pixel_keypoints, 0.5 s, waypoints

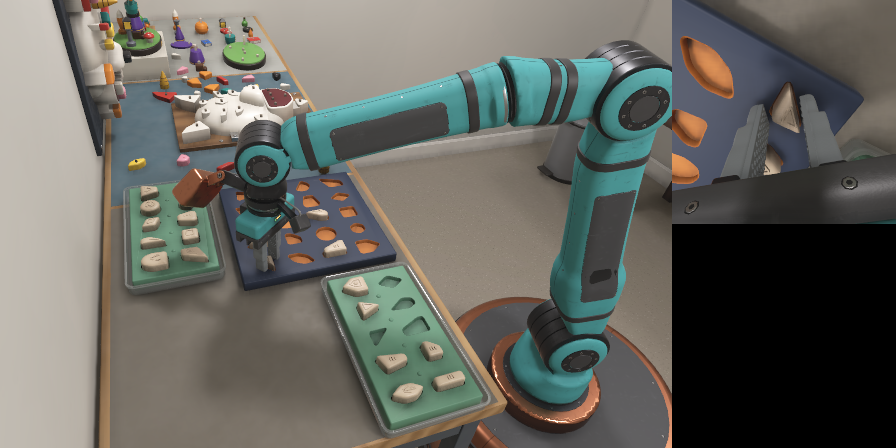R -126 63 915, -6 77 63, -49 53 -69, 27. Base. Camera 673, 6 -77 -64

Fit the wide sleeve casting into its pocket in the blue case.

R429460486438529486425548489 B500500500
